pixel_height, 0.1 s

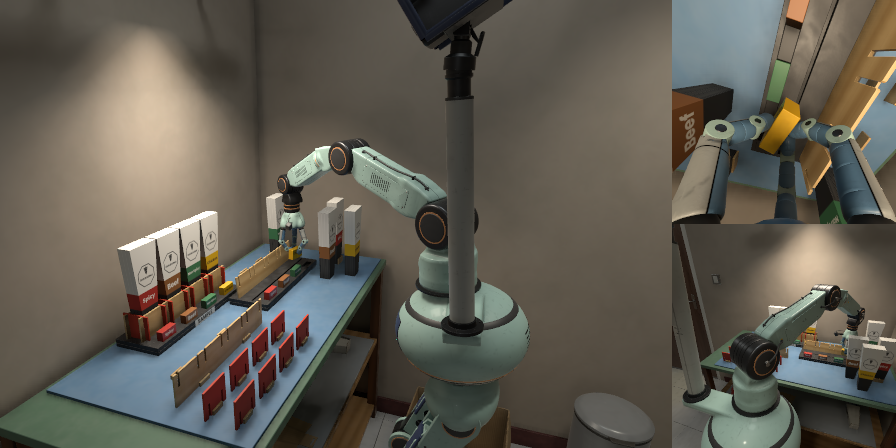R -149 584 1580, 4 100 -5, -84 6 54, 14, tips 0 -21 145, 7 10 141, -8 10 142. Base. Camera 693, 0 29 96, 100 -1 0

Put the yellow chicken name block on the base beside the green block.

R301250091500478496486t500514494i496490496m504491497 B500500500
